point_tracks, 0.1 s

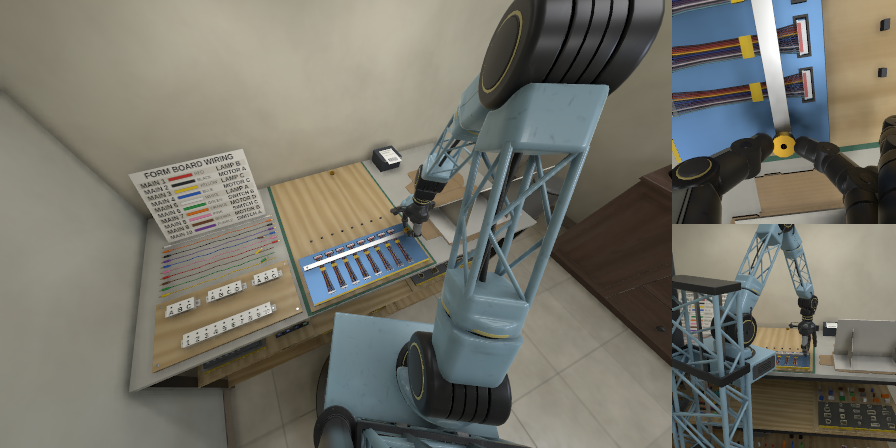R 302 18 941, 0 59 81, -19 -80 58, 19, tips 0 -22 176, 30 105 172, 0 20 178, -30 99 175. Base. Head 7 54. Camera 828, 0 -59 -81
0: (415.1, 209.1, 0.844)
1: (408.6, 231.1, 0.929)
2: (405.1, 223.6, 0.952)
3: (0.000, -0.022, 0.176)
4: (0.030, 0.105, 0.172)
5: (0.000, 0.020, 0.178)
6: (-0.030, 0.099, 0.175)
base: (0.000, 0.000, 0.000)
head: (0.118, 0.938)

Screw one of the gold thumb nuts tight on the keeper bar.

0: (414.7, 209.2, 0.843)
1: (406.0, 229.8, 0.933)
2: (406.8, 225.3, 0.947)
3: (0.000, -0.012, 0.172)
4: (0.030, 0.109, 0.169)
5: (0.000, 0.006, 0.172)
